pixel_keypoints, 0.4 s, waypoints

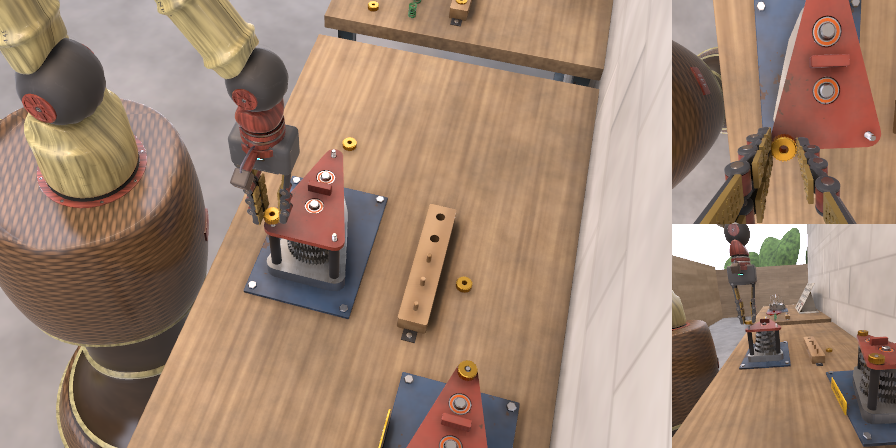R -101 -24 1257, 1 59 81, 96 22 -17, 26. Camera 2018, 0 -59 -80

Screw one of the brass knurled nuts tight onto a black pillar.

R430408507425478506447485507
